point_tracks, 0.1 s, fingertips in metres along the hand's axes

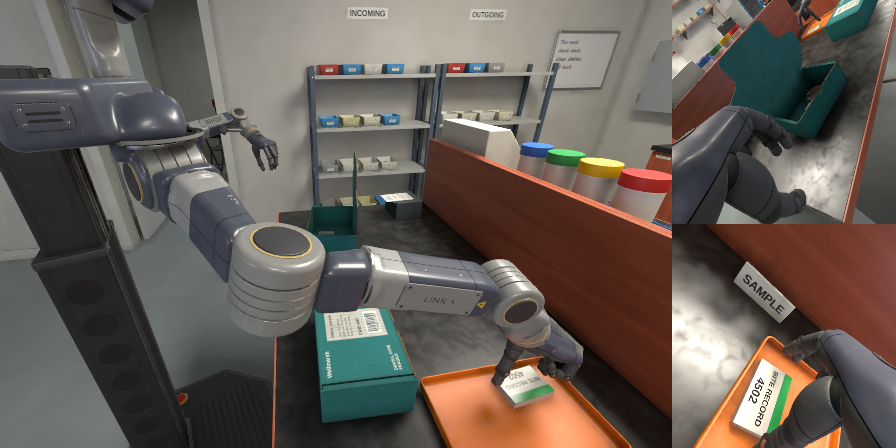R 333 256 527, 2 90 44, 97 -12 21, 96, tips 15 -12 123, 24 106 124, 7 106 126, -10 40 66, -22 39 59. L -269 -224 1185, 22 93 28, -76 -2 66, 46, tips 15 -16 124, 24 -77 126, 6 -77 125, -10 -41 66, -21 -39 59. Base. Camera 1337, -2 -90 -44
0: (545.6, 317.4, 0.474)
1: (497.4, 377.5, 0.514)
2: (552.9, 362.5, 0.539)
3 thumb: (0.015, -0.012, 0.123)
4 index: (0.024, 0.106, 0.124)
5 middle: (0.007, 0.106, 0.126)
6 ring: (-0.010, 0.040, 0.066)
7 little: (-0.022, 0.039, 0.059)
10: (257.8, 135.0, 1.152)
11: (261.7, 166.9, 1.207)
12: (271.9, 165.1, 1.164)
13 thumb: (0.015, -0.016, 0.124)
14 index: (0.024, -0.077, 0.126)
15 middle: (0.006, -0.077, 0.125)
16 ring: (-0.010, -0.041, 0.066)
17 little: (-0.021, -0.039, 0.059)
base: (0.000, 0.000, 0.000)

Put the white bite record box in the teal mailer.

0: (542.7, 325.5, 0.482)
1: (495.5, 384.1, 0.522)
2: (550.3, 369.0, 0.547)
5 middle: (0.006, 0.106, 0.126)
7 little: (-0.021, 0.039, 0.059)
10: (257.9, 135.0, 1.152)
11: (261.8, 166.9, 1.207)
12: (272.0, 165.1, 1.164)
13 thumb: (0.015, -0.017, 0.124)
16 ring: (-0.010, -0.041, 0.065)
